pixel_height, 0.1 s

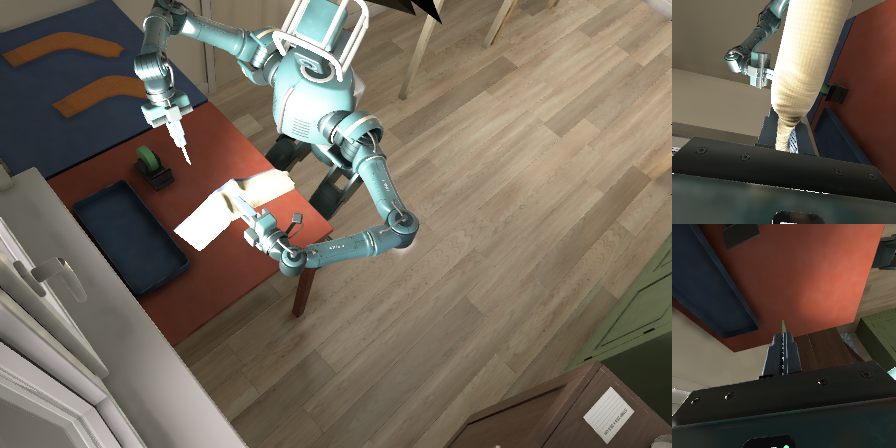R -254 1056 859, 28 91 -31, 77 -2 63, 1. L -81 1058 676, -69 -1 72, -1 100 0, 16. Base. Camera 1331, 14 85 51, 99 -16 0

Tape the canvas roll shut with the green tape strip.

R188141291477462507499 L238203274500500500492 B500500500
